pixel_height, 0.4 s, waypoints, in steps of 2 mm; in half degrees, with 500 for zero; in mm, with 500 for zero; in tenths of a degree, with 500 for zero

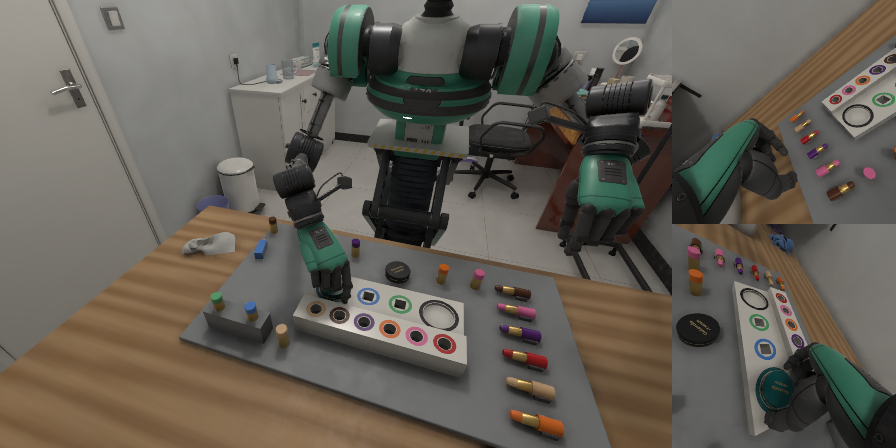R -7 463 431, 2 100 1, 53 0 -85, 46, tips 15 5 124, 15 88 126, 6 44 73, -10 41 64, -22 40 57. L 378 316 389, 0 100 1, 31 -1 95, 15, tips 15 -26 124, 15 -68 126, 6 -44 75, -10 -40 66, -22 -39 60. Base. Camera 1292, 0 59 81, 100 0 0

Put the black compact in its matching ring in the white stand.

R342269431499500501501t500500500i500500500m500500502r500499502l501499502 L566239488500500500499t500500500i501500499m500500500r500500500l500499500 B500500500
